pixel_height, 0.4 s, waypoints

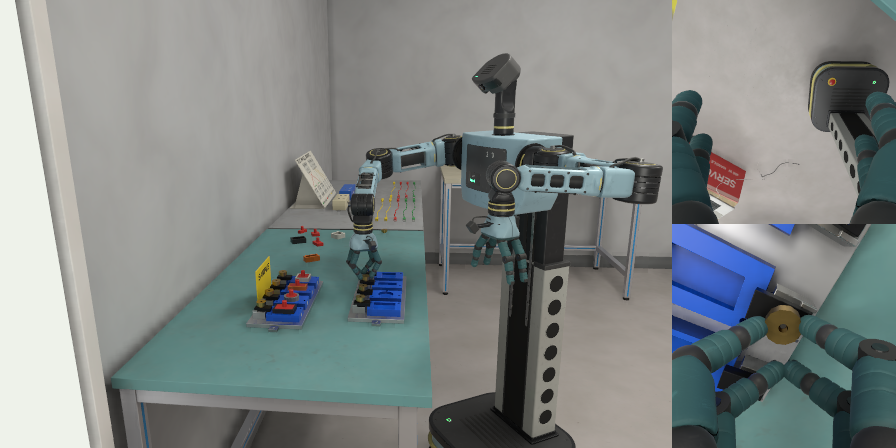R 71 561 1544, 0 100 0, -95 0 -31, 20, tips 18 -18 130, 19 18 131, -19 6 127, -19 -7 127. L 372 422 1168, 0 100 0, -37 0 93, 112, tips 19 66 131, 19 -66 131, -19 -66 131, -19 66 131. Base. Camera 621, -1 25 97, 100 3 0

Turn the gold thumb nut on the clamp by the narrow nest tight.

R368272060500632499485t501506498i500489497m500499500r500500502 L497268199500500500500 B500500500
